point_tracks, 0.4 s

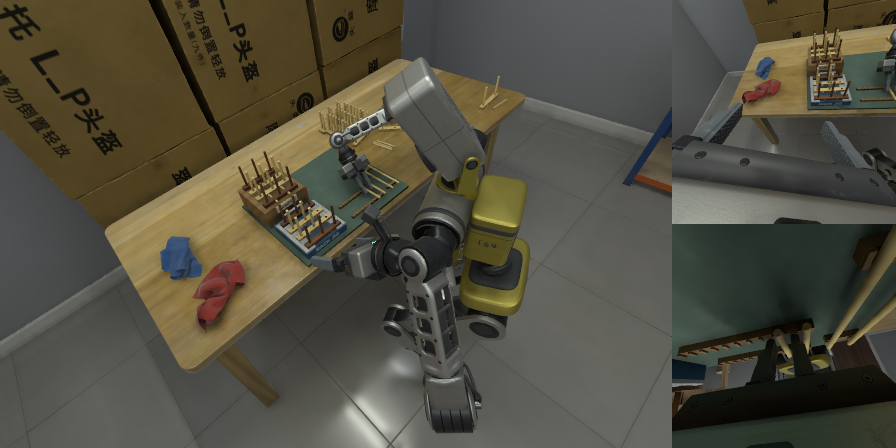R 117 -132 1291, 53 82 20, 73 -57 38, 20. L 9 57 713, -62 1 78, 75 -28 60, 110. Base. Camera 912, -13 -66 -74
0: (349.4, 160.2, 1.266)
1: (362.3, 190.6, 1.283)
2: (369.8, 184.9, 1.298)
10: (381.4, 254.5, 0.620)
11: (361.2, 241.0, 0.752)
12: (314.5, 261.5, 0.674)
base: (0.000, 0.000, 0.000)

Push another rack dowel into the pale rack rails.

0: (348.7, 158.8, 1.260)
1: (363.5, 187.9, 1.282)
2: (367.3, 185.0, 1.290)
10: (381.4, 254.5, 0.620)
11: (361.2, 241.1, 0.753)
12: (314.5, 261.5, 0.674)
